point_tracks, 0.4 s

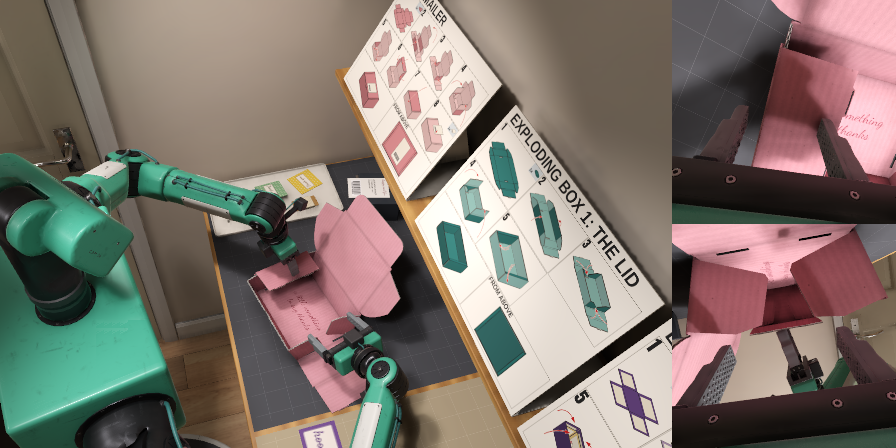R -9 239 1418, -54 -37 75, -82 41 -40, 96. L -123 91 1537, 15 56 82, 57 63 -53, 66. Base. Camera 1335, 4 -65 -76
0: (361.6, 355.8, 1.327)
1: (352.0, 316.1, 1.441)
2: (309.8, 340.2, 1.395)
10: (274.1, 233.3, 1.439)
11: (294.6, 271.4, 1.514)
12: (276.2, 248.4, 1.560)
base: (0.000, 0.000, 0.000)

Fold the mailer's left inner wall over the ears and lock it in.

0: (352.5, 348.9, 1.344)
1: (343.4, 310.0, 1.457)
2: (301.5, 333.7, 1.411)
10: (274.0, 233.6, 1.442)
11: (294.2, 271.7, 1.517)
12: (275.8, 248.7, 1.563)
